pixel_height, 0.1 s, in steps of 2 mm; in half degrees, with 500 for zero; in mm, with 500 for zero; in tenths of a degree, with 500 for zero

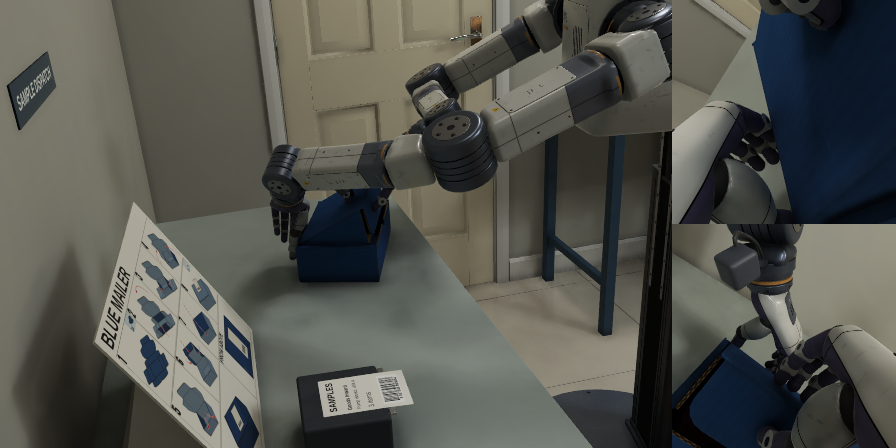R 4 504 1303, -39 92 2, -92 -40 6, 39, tips 14 18 124, 21 71 125, 4 73 125, -12 68 122, -27 70 109. L -132 588 1303, -16 99 2, -7 1 -100, 47, tips 14 -16 124, 21 -77 126, 4 -78 125, -13 -78 122, -28 -80 109. Base. Camera 1440, -3 39 92, 100 9 0

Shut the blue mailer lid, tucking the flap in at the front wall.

R363208459501500515508t500498500i500507500m500504500r500510500l500511500 L295245426500500500501t502500501i500500500r500500500l500500500 B500500500
